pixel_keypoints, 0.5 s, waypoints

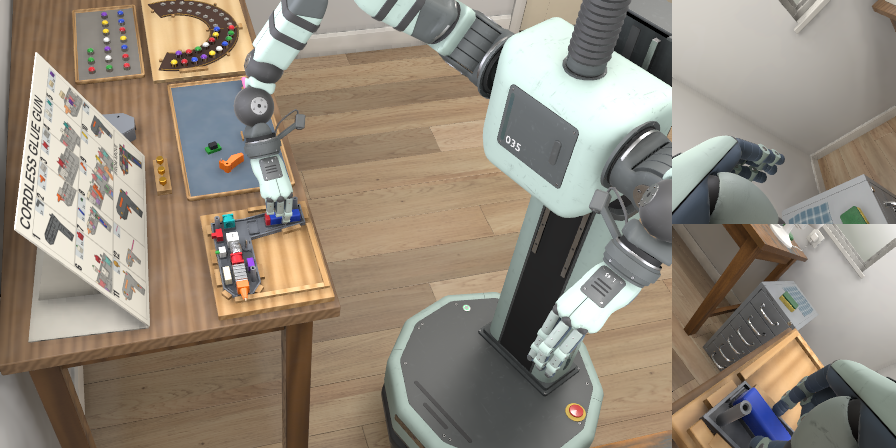R -100 -20 1461, -1 69 72, 35 68 -65, 14, tips 15 20 104, 13 56 105, 5 37 55, -8 35 49. L 278 138 971, -4 68 73, 80 -42 43, 81, tips 13 10 103, 18 -89 104, 3 -89 105, -11 -90 102. Base. Camera 1096, 4 -68 -73

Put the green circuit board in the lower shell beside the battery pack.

R438381480439450481444465483t499501500i499501500m500500507r500498506 L753574500753638500698697500 B499499500
